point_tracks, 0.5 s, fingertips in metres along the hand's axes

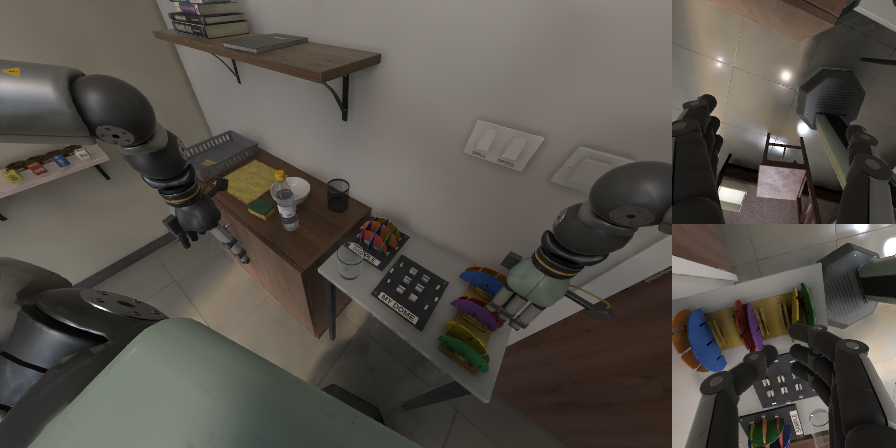R 364 181 478, -1 75 66, -76 42 -50, 12, tips 0 -16 145, 23 13 146, 0 13 146, -23 13 146. L -271 51 510, 0 68 73, 91 30 -28, 126, tips 0 76 145, 23 -74 147, 0 -74 147, -23 -74 147. Base. Camera 1462, 0 -68 -74
0: (540.3, 274.2, 0.398)
1: (508.3, 303.5, 0.486)
2: (502.7, 312.5, 0.470)
3 thumb: (0.000, -0.016, 0.145)
4 index: (0.023, 0.013, 0.146)
5 middle: (0.000, 0.013, 0.146)
6 ring: (-0.023, 0.013, 0.146)
10: (191.3, 206.8, 0.422)
11: (241.8, 256.2, 0.490)
12: (192.5, 235.3, 0.530)
13 thumb: (0.000, 0.076, 0.145)
14 index: (0.023, -0.074, 0.147)
15 middle: (0.000, -0.074, 0.147)
16 ring: (-0.023, -0.074, 0.147)
base: (0.000, 0.000, 0.000)

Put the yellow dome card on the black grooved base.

0: (504.9, 285.8, 0.452)
1: (484.5, 318.7, 0.524)
2: (478.2, 325.7, 0.507)
4 index: (0.023, 0.014, 0.146)
5 middle: (0.000, 0.014, 0.146)
6 ring: (-0.023, 0.014, 0.146)
10: (191.1, 206.9, 0.422)
11: (241.7, 256.3, 0.489)
12: (192.4, 235.4, 0.530)
